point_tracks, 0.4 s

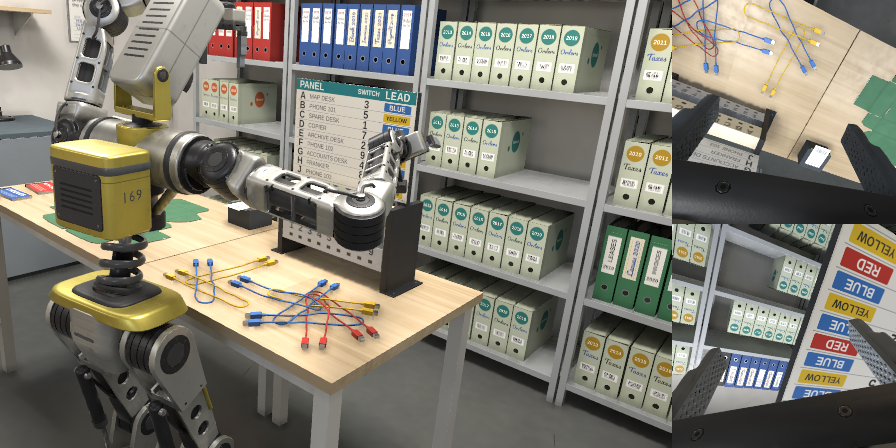R 190 -172 1409, 41 -5 91, -85 34 40, 110. L -283 -403 1430, -7 95 30, -86 -20 46, 110. Base. Camera 647, 7 -95 -30
0: (397.4, 149.0, 1.300)
1: (437.5, 141.8, 1.383)
2: (389.2, 162.5, 1.435)
10: (220.8, 8.1, 1.394)
11: (200.6, 57.8, 1.460)
12: (241.2, 61.7, 1.400)
base: (0.000, 0.000, 0.000)

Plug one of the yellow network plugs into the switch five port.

0: (401.9, 185.3, 1.277)
1: (446.2, 206.6, 1.343)
2: (394.3, 207.9, 1.405)
10: (220.8, 8.0, 1.394)
11: (200.6, 57.8, 1.460)
12: (241.2, 61.6, 1.400)
